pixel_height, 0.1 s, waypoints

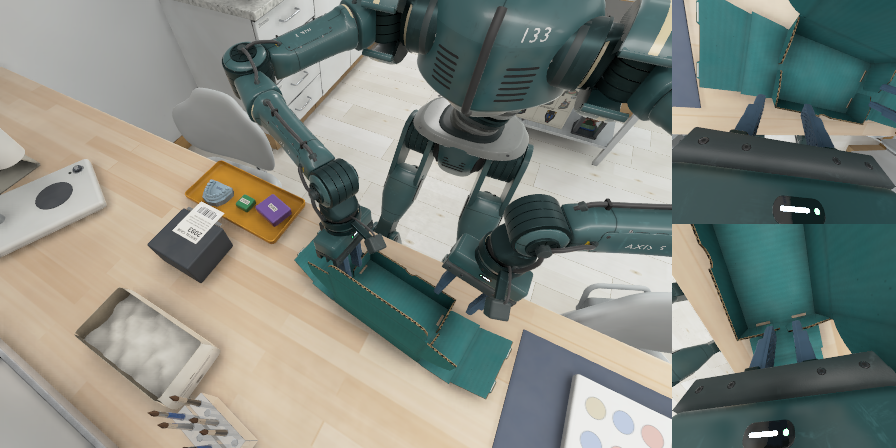R 2 583 283, 11 97 -21, -61 -10 -79, 24. L 182 546 203, -22 97 -6, -81 -14 57, 51. Base. Camera 646, -4 83 55, 100 5 0

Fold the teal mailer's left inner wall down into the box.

R350267057502499499500 L479318100507502506483 B500500500
